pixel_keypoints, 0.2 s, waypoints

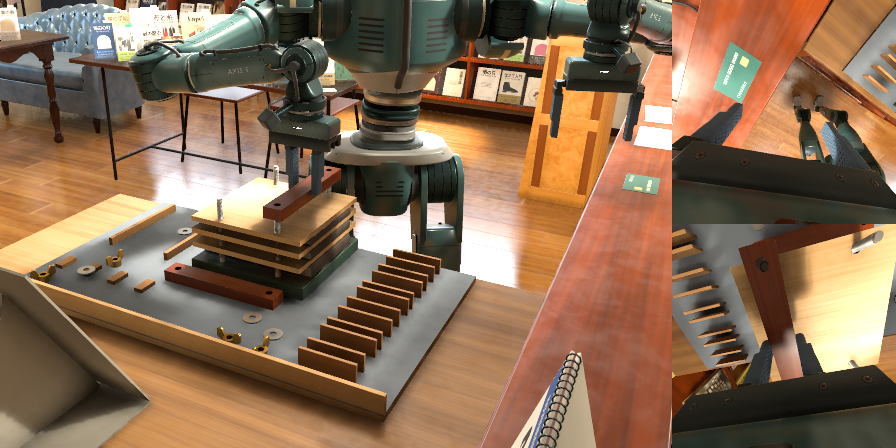R -53 -66 1179, -2 91 42, -90 -20 40, 33. L 434 -158 1179, -1 91 42, -99 -7 11, 110. Base. Camera 603, 2 -91 -42

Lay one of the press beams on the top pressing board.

R468354507473457512463453501 B500500500
